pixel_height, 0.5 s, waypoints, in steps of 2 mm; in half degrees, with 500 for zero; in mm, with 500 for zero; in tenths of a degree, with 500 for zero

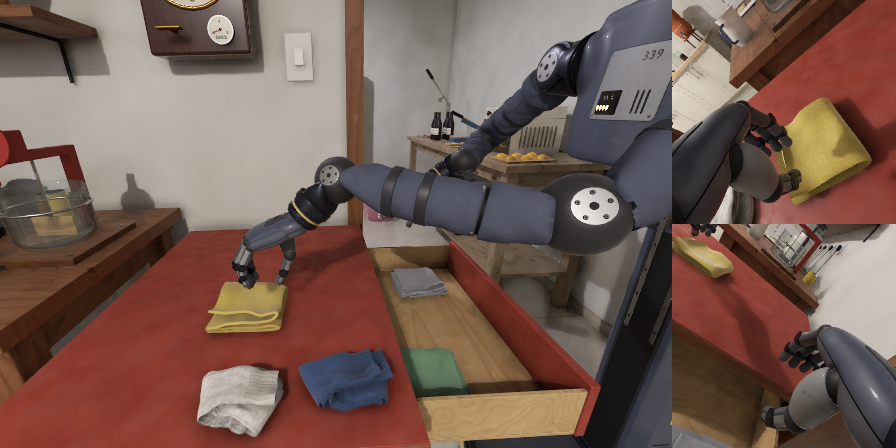R 158 277 779, -37 93 -1, -93 -37 -4, 58, tips 15 10 125, 21 83 125, 4 83 126, -13 84 122, -27 85 109. L -133 279 487, -15 99 0, 99 15 1, 29, tips 15 -25 124, 21 -69 125, 4 -71 125, -12 -70 121, -28 -71 109. Base. Camera 1161, -1 35 94, 100 3 0

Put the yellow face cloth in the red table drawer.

R397217442t500500500i500500500m500500500r500500500 L252298415500499501499t500500500i500500500m500502499r500499500l500500500 B500500500
